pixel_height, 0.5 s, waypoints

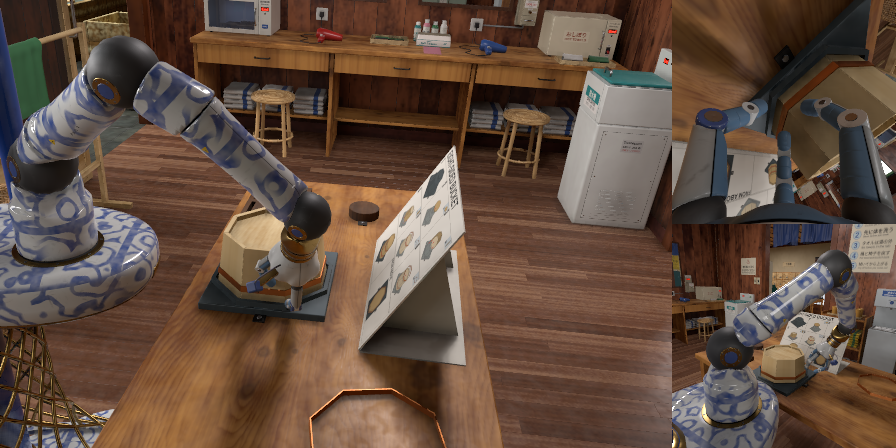R -60 610 926, -15 85 50, -24 -53 81, 44, tips 0 -30 147, 26 15 146, -26 15 147. Base. Camera 684, 2 45 89, 100 -5 0

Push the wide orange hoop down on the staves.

R285288065499500501499t500501500i500500500m500500500 B500500500
